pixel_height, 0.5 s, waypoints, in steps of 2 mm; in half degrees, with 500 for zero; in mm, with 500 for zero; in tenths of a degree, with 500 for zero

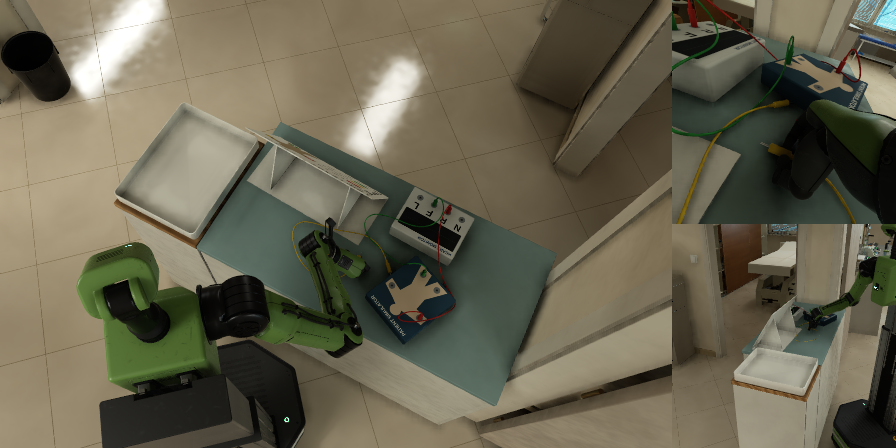R 119 1700 591, 17 95 28, 85 0 -52, 1, tips 18 34 105, 19 57 107, 6 43 70, -10 40 61. Base. Camera 2526, 3 92 39, 100 -3 0

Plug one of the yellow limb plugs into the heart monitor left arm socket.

R356259425498496496499t500504499i501497499m500500496r500501497 B500500500
